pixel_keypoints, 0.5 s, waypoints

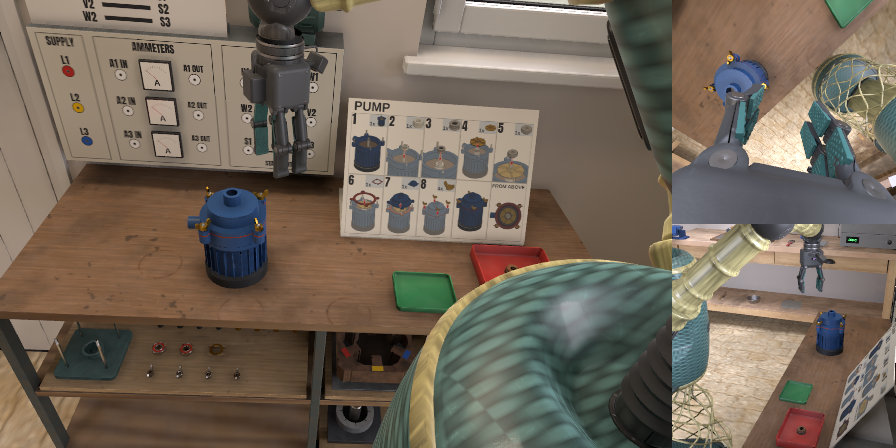R -85 -108 739, -8 78 62, 50 56 -66, 60. Base. Camera 693, 7 -78 -62

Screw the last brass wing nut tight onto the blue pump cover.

done
